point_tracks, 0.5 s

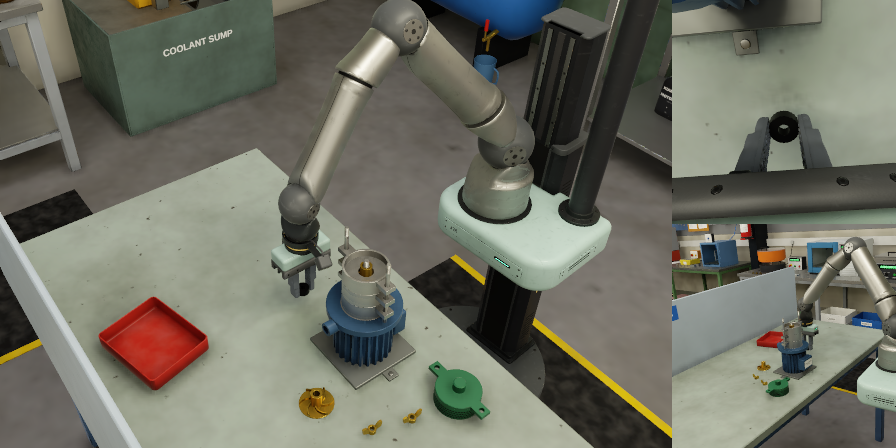R -69 128 1458, -1 75 67, -80 40 -45, 26. Base. Camera 1117, 1 -75 -66
0: (299.8, 243.2, 1.378)
1: (310.6, 281.1, 1.468)
2: (292.2, 290.9, 1.447)
base: (0.000, 0.000, 0.000)

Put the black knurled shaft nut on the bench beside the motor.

0: (300.5, 258.3, 1.405)
1: (305.9, 297.3, 1.489)
2: (297.9, 301.6, 1.480)
